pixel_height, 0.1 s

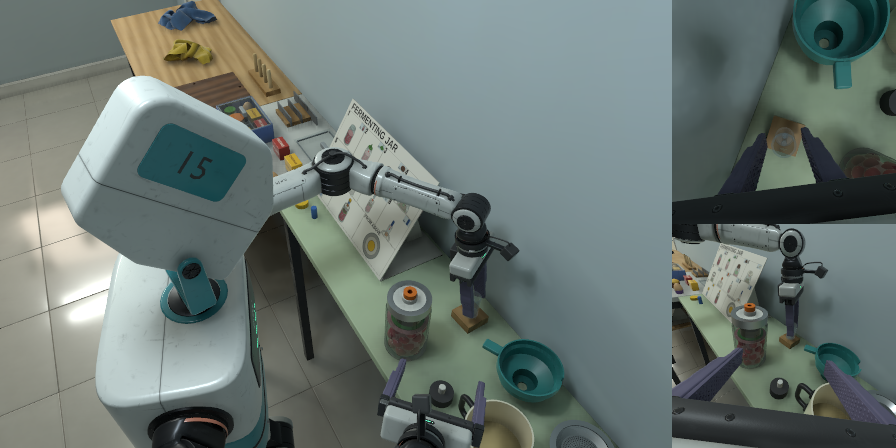R 148 846 469, 31 44 84, 94 0 -34, 128. L 273 965 725, 14 99 -10, -56 0 -83, 54. Base. Camera 1035, -3 70 72, 100 4 0

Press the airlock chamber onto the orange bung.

R439378189 L473301069500500500460 B500500500
